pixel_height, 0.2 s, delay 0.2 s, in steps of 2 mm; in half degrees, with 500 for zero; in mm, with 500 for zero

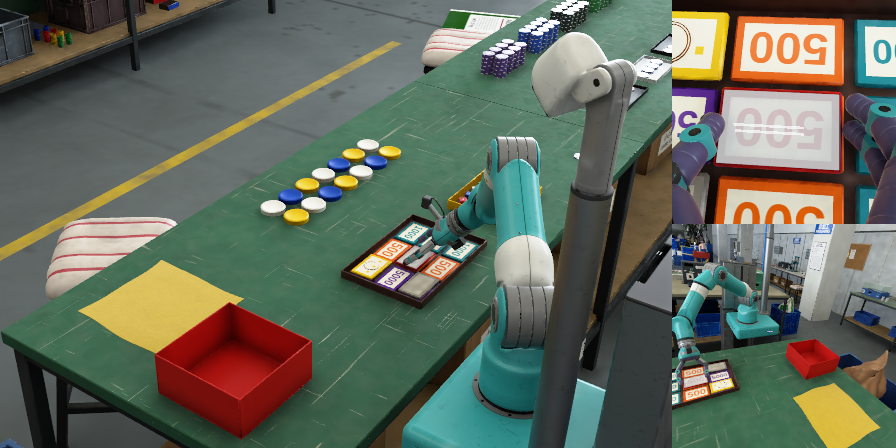R 197 1124 1752, -59 74 33, 49 0 87, 74, tips 0 -45 122, 10 44 124, -10 44 123. Camera 1973, 1 52 86, 100 -2 0

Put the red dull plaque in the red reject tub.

R416252423501500500492t500505500i500496500m500496500
